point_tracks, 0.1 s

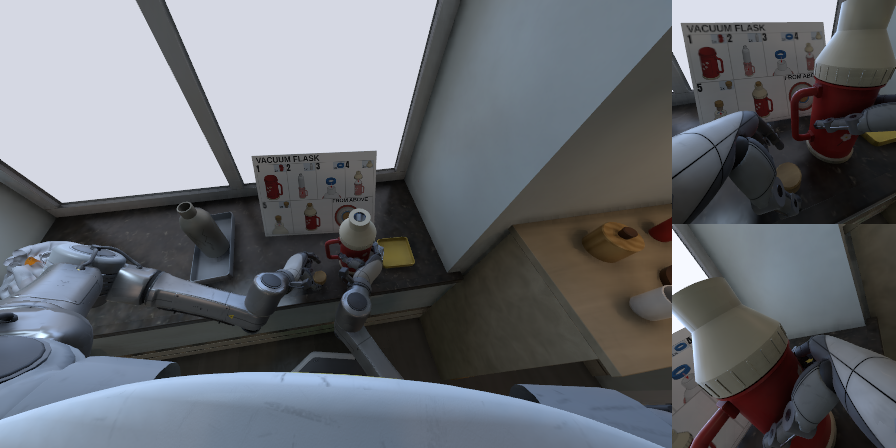R 69 79 770, -35 -41 84, 92 -31 23, 94, tips 9 -6 133, 26 106 136, 7 104 136, -10 103 132. L -56 158 757, 53 44 73, 13 80 -58, 48, tips 11 -7 134, 16 -95 135, 7 -47 80, -11 -44 71. Base. Head 3 54. Camera 770, 0 -59 -81
0: (374.2, 268.7, 0.669)
1: (340.2, 253.3, 0.757)
2: (371.8, 241.7, 0.783)
3: (0.009, -0.006, 0.133)
4: (0.026, 0.106, 0.136)
5: (0.007, 0.104, 0.136)
6: (-0.010, 0.103, 0.132)
10: (292.9, 259.9, 0.670)
11: (318.4, 282.3, 0.738)
12: (316.6, 262.8, 0.777)
13: (0.011, -0.007, 0.134)
14: (0.016, -0.095, 0.135)
15: (0.007, -0.047, 0.080)
16: (-0.011, -0.044, 0.071)
base: (0.000, 0.000, 0.000)
head: (0.054, 0.943)

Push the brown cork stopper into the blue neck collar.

0: (374.1, 268.7, 0.669)
1: (342.3, 252.5, 0.758)
2: (369.8, 242.4, 0.781)
3: (-0.005, 0.034, 0.132)
4: (0.026, 0.094, 0.138)
5: (0.006, 0.087, 0.135)
6: (-0.010, 0.098, 0.133)
10: (293.7, 262.7, 0.681)
11: (318.7, 283.6, 0.751)
12: (317.1, 265.9, 0.786)
13: (0.012, -0.012, 0.134)
14: (0.016, -0.090, 0.135)
